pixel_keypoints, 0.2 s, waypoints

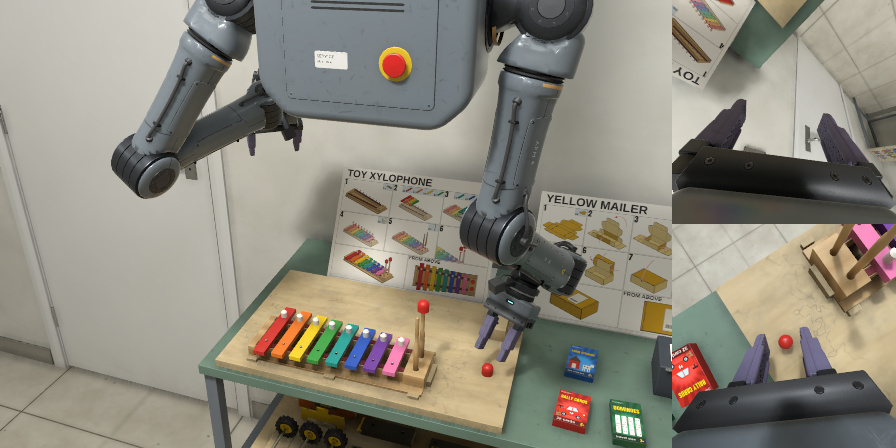R 320 257 1368, -40 91 12, -70 -39 59, 42. L -145 -183 1564, -9 57 82, -97 13 -20, 94. Base. Camera 944, -3 -89 -46

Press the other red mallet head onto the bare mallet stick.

R670605488668693503640676497 L438328500 B500500500
